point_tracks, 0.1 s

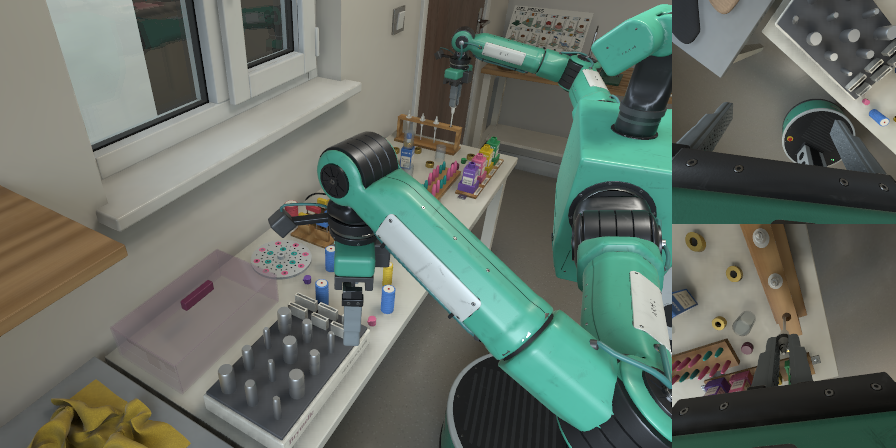R 409 -422 1680, -1 83 56, 64 -42 64, 11. L 22 110 669, -1 83 55, 3 -55 83, 110. Base. Camera 783, 0 -83 -56
0: (458.2, 66.2, 1.613)
1: (450.9, 102.4, 1.670)
2: (455.3, 100.1, 1.690)
10: (353.9, 231.3, 0.602)
11: (351.0, 272.8, 0.723)
12: (350.6, 338.4, 0.615)
base: (0.000, 0.000, 0.000)

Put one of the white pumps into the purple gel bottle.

0: (461.6, 55.6, 1.572)
1: (454.2, 93.0, 1.630)
2: (458.4, 90.9, 1.648)
10: (353.8, 231.6, 0.602)
11: (351.0, 272.9, 0.723)
12: (350.5, 338.7, 0.615)
